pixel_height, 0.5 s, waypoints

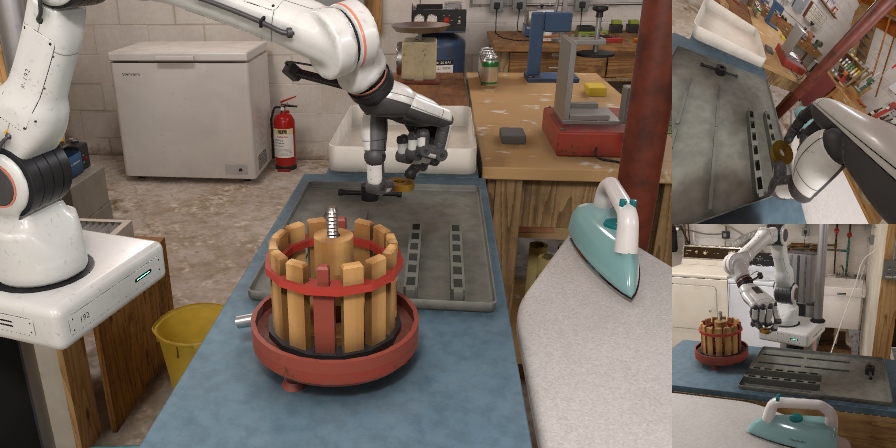R 96 355 1018, 7 100 6, 68 -9 73, 23, tips 24 35 155, 24 95 157, 10 63 89, -14 61 79, -31 60 72. Base. Camera 538, -1 38 93, 100 2 0

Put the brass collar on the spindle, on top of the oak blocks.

R350172257504500498485t501516495i503483493m500500500r500500500l501500500 B500500500
